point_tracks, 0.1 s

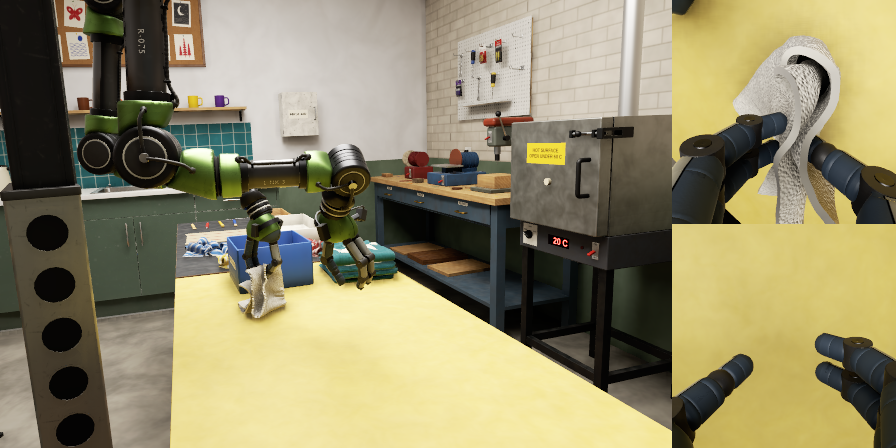R 31 112 1023, 27 93 24, 71 -3 -70, 45, tips 0 -31 146, 12 31 146, -12 30 147. L -188 122 1262, -9 96 25, 88 20 -44, 4, tips 0 14 145, 12 -6 147, -12 -7 147. Base. Camera 1227, -4 -98 -17
0: (334.5, 223.0, 0.994)
1: (339.0, 277.2, 1.045)
2: (362.4, 278.6, 1.000)
3: (0.000, -0.031, 0.146)
4: (0.012, 0.031, 0.146)
5: (-0.012, 0.030, 0.147)
10: (262.9, 225.7, 1.232)
11: (264.0, 272.7, 1.256)
12: (256.3, 270.5, 1.267)
13: (0.000, 0.014, 0.145)
14: (0.012, -0.006, 0.147)
15: (-0.012, -0.007, 0.147)
base: (0.000, 0.000, 0.000)

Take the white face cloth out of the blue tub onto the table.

0: (334.4, 223.0, 0.994)
1: (338.9, 277.1, 1.045)
2: (362.3, 278.6, 1.000)
3: (0.000, -0.032, 0.146)
5: (-0.012, 0.031, 0.147)
10: (274.9, 233.6, 1.220)
11: (272.8, 280.3, 1.248)
12: (266.3, 277.8, 1.256)
13: (0.000, -0.013, 0.130)
14: (0.012, 0.016, 0.135)
15: (-0.012, 0.014, 0.135)
